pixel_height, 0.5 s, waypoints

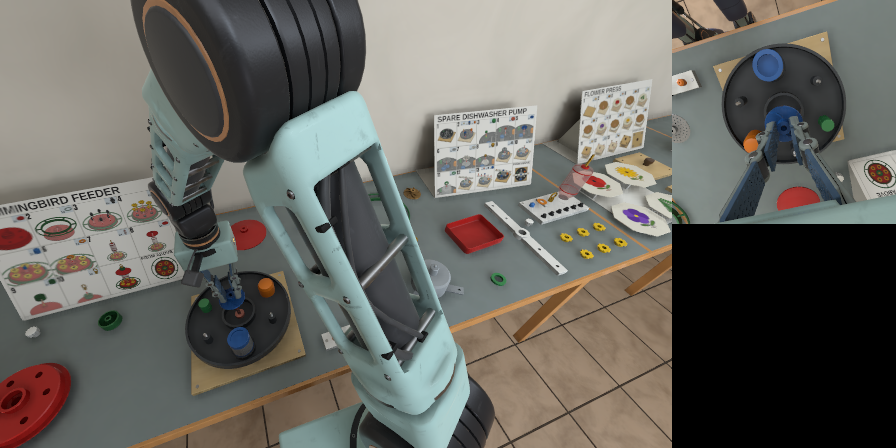R -239 564 348, 0 100 0, -94 0 -33, 19. Base. Camera 728, 0 71 70, 100 0 0

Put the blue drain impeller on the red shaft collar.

R230295146500500500481 B500500500
